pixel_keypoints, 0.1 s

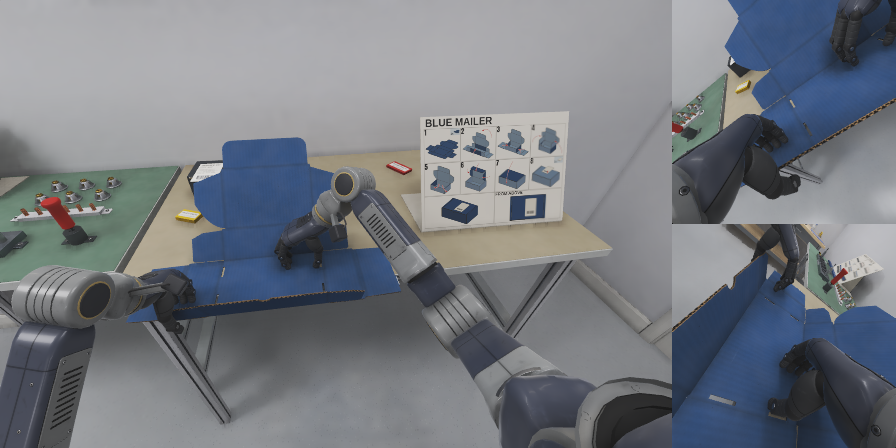R -80 92 659, 0 78 63, -100 -2 2, 49, tips 15 15 125, 21 79 126, 4 79 126, -13 80 121, -27 82 109. L -300 173 552, 9 77 63, 13 62 -78, 52, tips 15 -13 124, 21 -80 126, 4 -80 125, -13 -80 122, -27 -82 110. Base. Camera 1361, 0 -78 -62

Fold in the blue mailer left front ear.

R461503509482561506450562507t499499500i500501500m500501500r500500500 L324541540344623542354584529t500498500i500502500m500501500r500500500l500501500 B500500500
